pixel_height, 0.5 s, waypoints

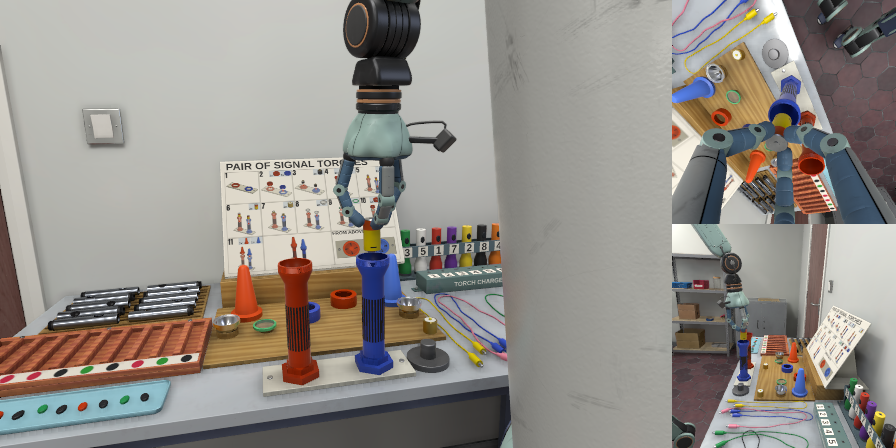R 53 107 574, -3 99 12, -72 6 -70, 17, tips 0 -20 146, 7 4 145, -18 11 146. Base. Camera 351, -1 19 98, 100 3 0

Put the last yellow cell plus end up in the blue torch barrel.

R374242208500500500485t500512494i489494494m515489492 B500500500
